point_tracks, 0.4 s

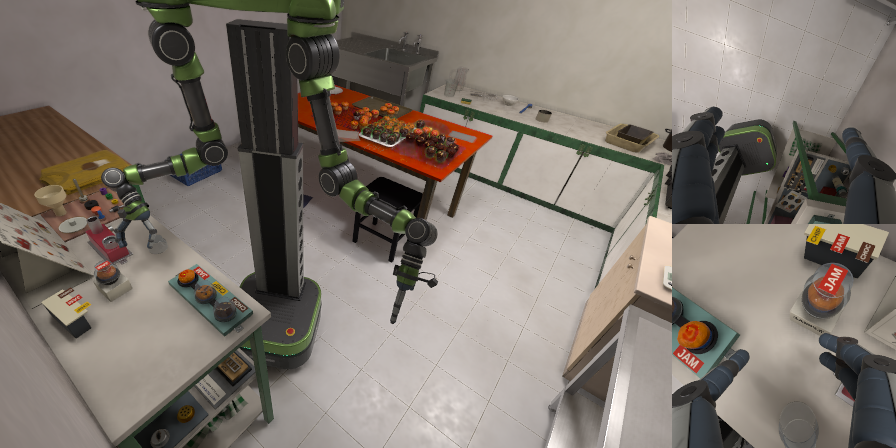R -716 71 1252, -5 99 10, -100 -5 -2, 77, tips 0 -48 146, 12 46 147, -12 47 147. L 202 239 1078, -4 79 61, -45 53 -72, 126, tips 0 75 145, 12 -74 147, -12 -74 147. Base. Camera 1022, 5 -77 -63
0: (135.2, 209.4, 1.240)
1: (149.0, 243.4, 1.253)
2: (121.8, 242.1, 1.252)
3: (0.000, -0.048, 0.146)
4: (0.012, 0.046, 0.147)
5: (-0.012, 0.047, 0.147)
10: (407.0, 272.8, 1.005)
11: (392.7, 317.4, 1.025)
12: (407.4, 284.7, 1.131)
13: (0.000, 0.075, 0.145)
14: (0.012, -0.074, 0.147)
15: (-0.012, -0.074, 0.147)
base: (0.000, 0.000, 0.000)

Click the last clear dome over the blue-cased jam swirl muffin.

0: (149.0, 198.2, 1.308)
1: (153.6, 232.5, 1.313)
2: (133.6, 225.2, 1.338)
10: (407.1, 273.0, 1.005)
11: (392.8, 317.5, 1.025)
12: (407.5, 284.9, 1.131)
